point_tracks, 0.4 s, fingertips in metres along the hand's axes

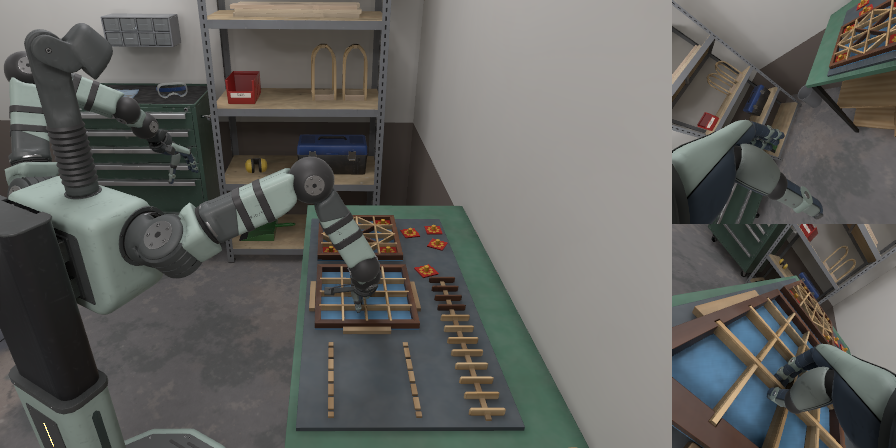R 58 217 1275, 0 86 51, 5 -51 86, 5, tips 12 30 104, 17 47 106, 6 48 105, -9 36 46. L -460 -148 1461, -1 88 48, -49 42 -76, 81, tips 13 10 103, 18 -89 104, 3 -89 105, -11 -90 102. Base. Camera 834, 1 -88 -48
0: (358.4, 268.3, 1.213)
1: (357.1, 308.4, 1.264)
2: (357.1, 302.2, 1.285)
3 thumb: (0.012, 0.030, 0.104)
4 index: (0.017, 0.047, 0.106)
5 middle: (0.006, 0.048, 0.105)
6 ring: (-0.009, 0.036, 0.046)
10: (176.7, 135.8, 1.403)
11: (170.0, 179.8, 1.423)
12: (194.5, 168.5, 1.500)
13 thumb: (0.013, 0.010, 0.103)
14 index: (0.018, -0.089, 0.104)
15 middle: (0.003, -0.089, 0.105)
16 ring: (-0.011, -0.090, 0.102)
base: (0.000, 0.000, 0.000)

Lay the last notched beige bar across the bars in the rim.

0: (358.6, 263.1, 1.206)
1: (357.2, 305.4, 1.250)
2: (357.3, 295.9, 1.283)
3 thumb: (0.012, 0.023, 0.104)
4 index: (0.019, 0.054, 0.106)
5 middle: (0.005, 0.054, 0.105)
6 ring: (-0.009, 0.035, 0.052)
10: (176.9, 135.8, 1.403)
11: (170.3, 179.8, 1.423)
12: (194.7, 168.5, 1.500)
